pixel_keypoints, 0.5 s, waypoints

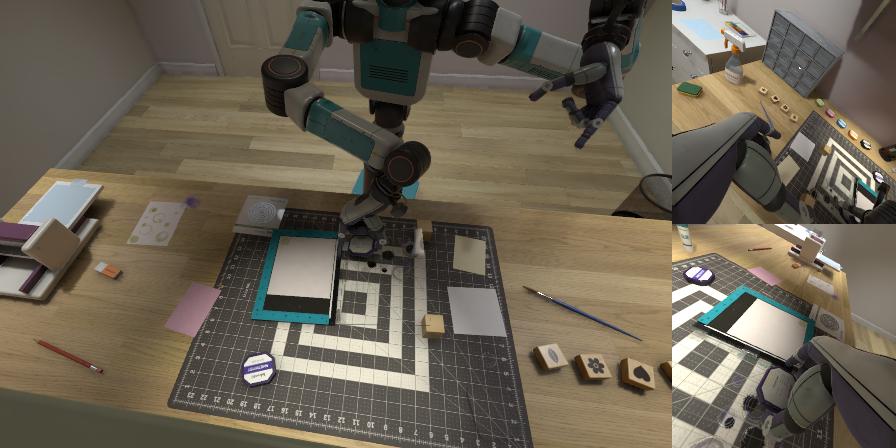R 57 44 715, 16 77 61, -96 -3 28, 44, tips 15 8 122, 15 96 121, 6 37 87, -9 31 79, -18 32 70. L 396 -186 556, -76 60 25, -59 -80 10, 65, tips 15 10 122, 16 -103 119, 6 -36 87, -9 -32 78, -19 -32 71. Camera 1403, -3 -60 -80

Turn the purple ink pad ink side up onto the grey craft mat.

R518463500536528502512526499t500499500i500492502m499500500r500500500l501500500 L787270500704314501738372499t500500500i501500500m500500500r500500500l501500500
